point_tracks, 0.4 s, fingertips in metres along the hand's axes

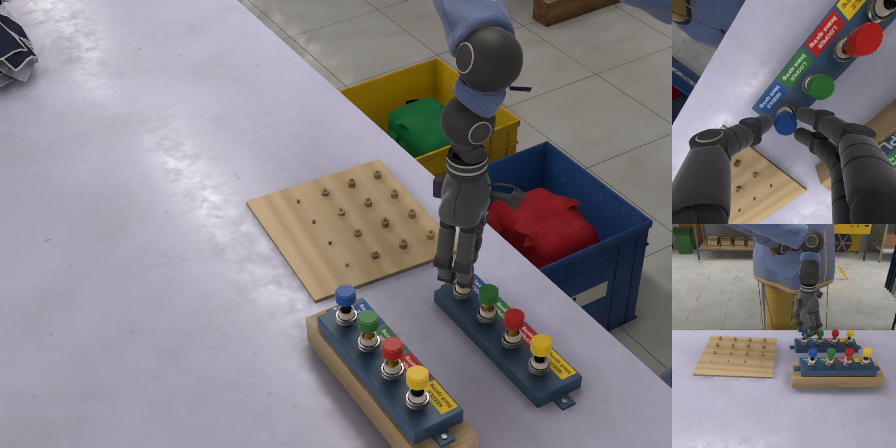R 199 61 1726, 6 78 62, -40 59 -70, 30, tips 0 -27 177, 15 26 178, -15 25 178. Base. Camera 2124, -4 -78 -62
0: (465.2, 201.0, 1.652)
1: (468.9, 252.8, 1.744)
2: (458.7, 272.8, 1.709)
3 thumb: (0.000, -0.027, 0.177)
4 index: (0.015, 0.026, 0.178)
5 middle: (-0.015, 0.025, 0.178)
base: (0.000, 0.000, 0.000)

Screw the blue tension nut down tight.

0: (464.4, 200.3, 1.651)
1: (455.7, 252.7, 1.744)
2: (470.4, 271.9, 1.707)
3 thumb: (0.000, -0.027, 0.176)
5 middle: (-0.015, 0.026, 0.178)
